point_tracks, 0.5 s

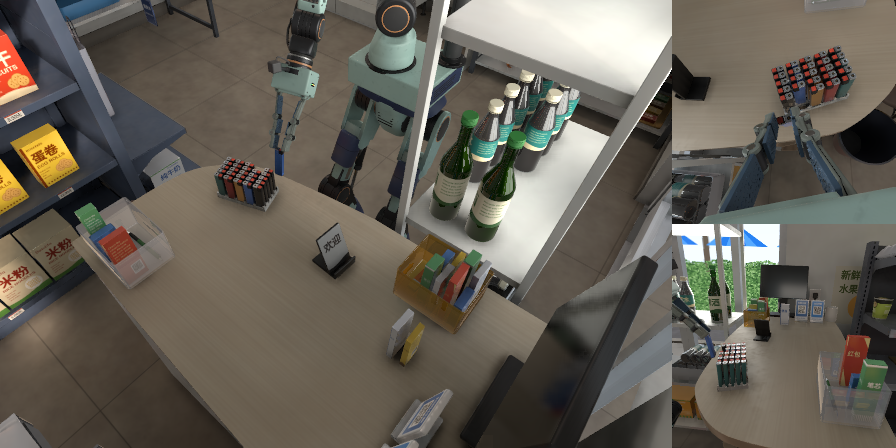R -138 -206 1119, -26 94 23, -91 -32 27, 20. Base. Camera 866, 0 -63 -77
0: (291.1, 92.5, 1.091)
1: (286.9, 142.8, 1.114)
2: (272.8, 138.5, 1.124)
base: (0.000, 0.000, 0.000)

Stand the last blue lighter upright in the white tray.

0: (272.1, 101.5, 1.100)
1: (267.2, 150.9, 1.118)
2: (256.3, 147.9, 1.125)
